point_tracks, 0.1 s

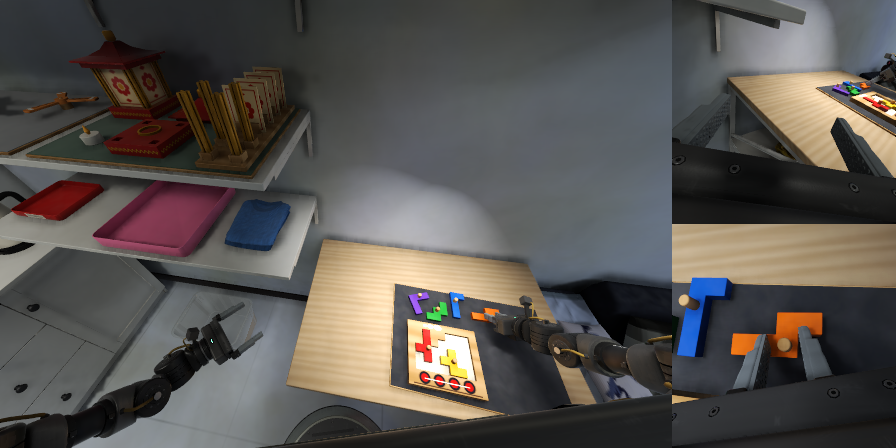R 574 337 846, -5 11 99, 100 -5 5, 32. L -269 299 718, 75 -42 51, 66 56 -50, 110. Base. Camera 883, 0 -70 -72
0: (519.6, 326.1, 0.726)
1: (485.2, 315.7, 0.844)
2: (498.8, 314.7, 0.847)
10: (208.5, 346.1, 0.657)
11: (258.5, 336.3, 0.686)
12: (238.9, 303.9, 0.751)
base: (0.000, 0.000, 0.000)

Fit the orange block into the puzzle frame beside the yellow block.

0: (519.7, 326.4, 0.726)
1: (488.5, 315.7, 0.844)
2: (495.8, 315.2, 0.846)
10: (208.6, 346.1, 0.657)
11: (258.6, 336.2, 0.686)
12: (238.9, 303.8, 0.751)
